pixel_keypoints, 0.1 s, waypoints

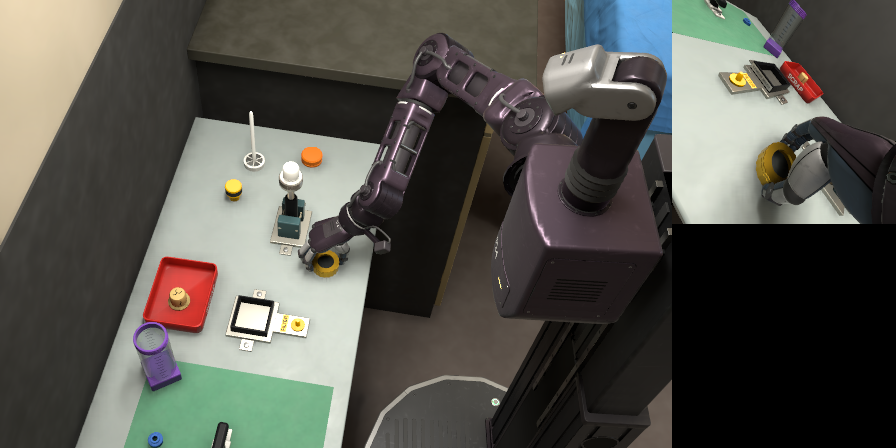R -20 75 1516, -4 58 82, -99 10 -12, 46, tips 13 10 104, 20 69 105, 4 68 105, -8 34 53, -17 32 48. Base. Camera 1294, 4 -58 -81

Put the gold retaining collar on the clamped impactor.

R490447440501502445474511443t504542485i498476494m500477493r500500497l500501496 B500500500
